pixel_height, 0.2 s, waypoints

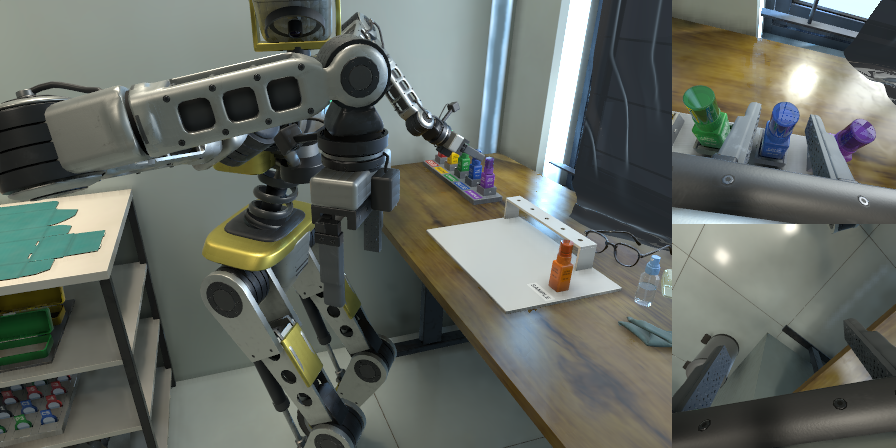R 12 282 471, 0 100 0, 38 0 92, 110. L 390 457 1373, 83 52 20, 24 0 -97, 44. Base. Camera 569, -2 44 90, 100 3 0

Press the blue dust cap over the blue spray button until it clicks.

R354264287 L474153112500500501500 B500500500
